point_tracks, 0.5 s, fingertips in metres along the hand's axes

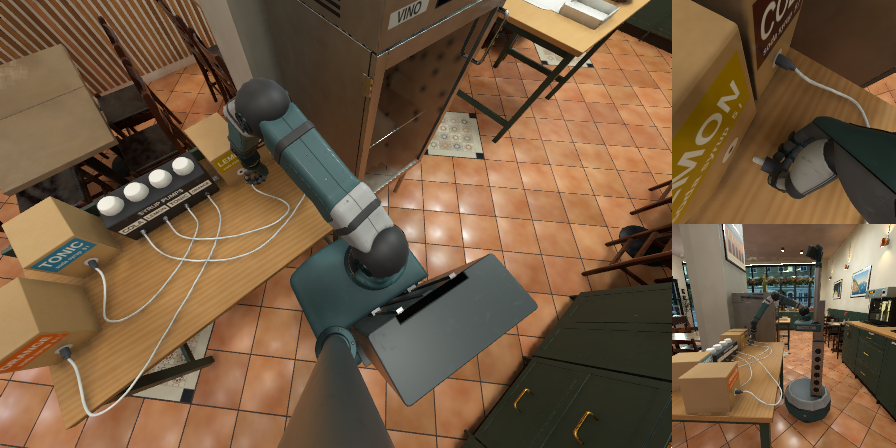R -353 -178 931, -61 47 63, 67 -11 73, 12, tips 15 33 124, 23 61 125, 6 59 125. Base. Camera 1644, 0 -39 -92
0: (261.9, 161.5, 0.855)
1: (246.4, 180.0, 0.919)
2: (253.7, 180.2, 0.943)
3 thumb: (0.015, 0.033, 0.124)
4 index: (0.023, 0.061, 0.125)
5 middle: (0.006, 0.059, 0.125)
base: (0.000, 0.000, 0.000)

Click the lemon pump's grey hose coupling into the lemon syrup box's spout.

0: (256.8, 156.6, 0.864)
1: (243.0, 175.3, 0.932)
2: (247.6, 175.4, 0.947)
3 thumb: (0.017, 0.049, 0.119)
4 index: (0.022, 0.052, 0.122)
5 middle: (0.006, 0.050, 0.121)
